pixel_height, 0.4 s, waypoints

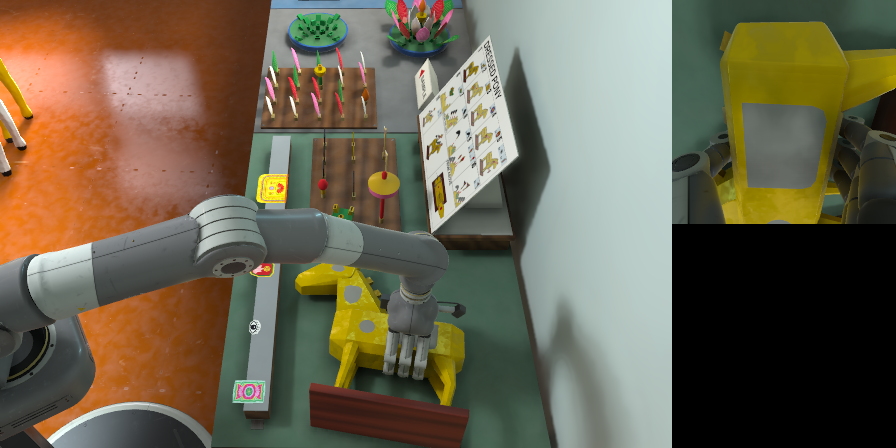R 138 1222 659, -3 99 -11, -19 -12 -98, 103, tips 0 -66 176, 30 61 178, 0 60 178, -30 61 178. Base. Camera 1266, -1 78 63, 100 1 0

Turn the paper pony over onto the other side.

R406345043500500500550t500474500i500559483m500526500r500558483 B500500500
